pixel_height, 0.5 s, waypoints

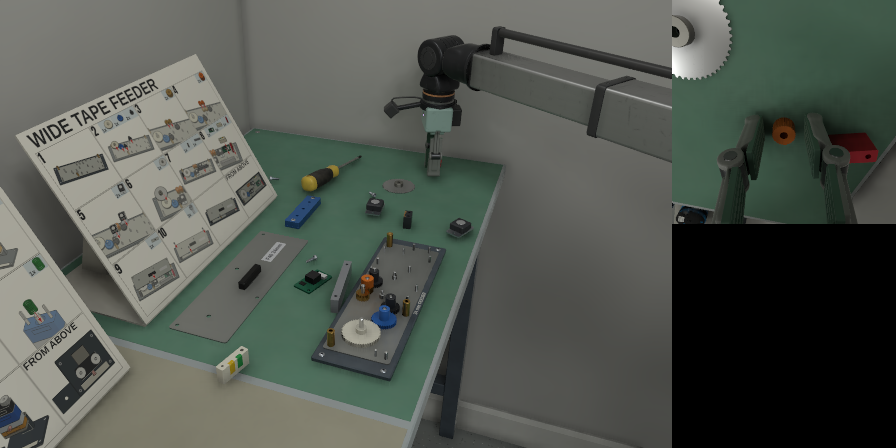R 201 542 1189, -1 100 0, 0 0 100, 33. Base. Camera 561, 0 50 87, 100 0 0

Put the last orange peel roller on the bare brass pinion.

R431164018500501499480
